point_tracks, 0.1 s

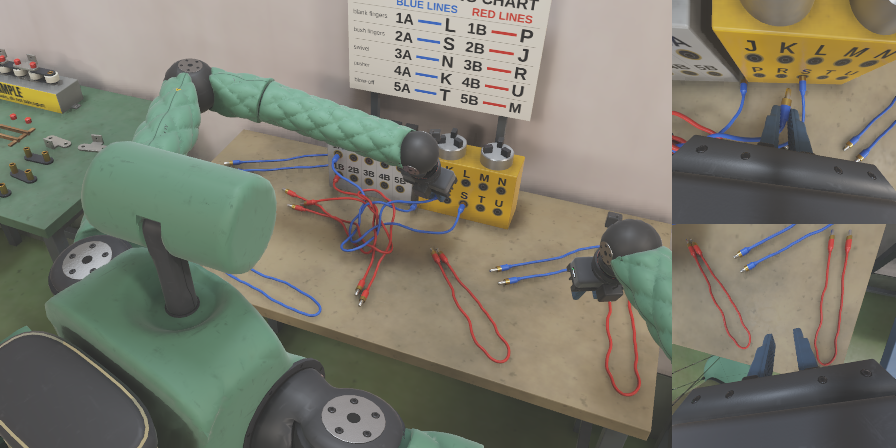R 458 125 1222, 2 43 90, 100 -4 0, 27. L 234 -68 1546, 33 37 87, 81 36 -46, 12. Base. Camera 1076, -3 -76 -65
0: (609.3, 267.1, 1.113)
1: (573.2, 291.8, 1.222)
2: (598.7, 290.6, 1.222)
10: (425.6, 170.8, 1.442)
11: (442.6, 196.1, 1.539)
12: (430.3, 191.3, 1.554)
base: (0.000, 0.000, 0.000)

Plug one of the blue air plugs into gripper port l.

0: (609.1, 267.2, 1.113)
1: (573.0, 291.7, 1.222)
2: (598.6, 290.6, 1.222)
10: (444.5, 176.4, 1.414)
11: (455.9, 194.3, 1.521)
12: (447.5, 192.1, 1.528)
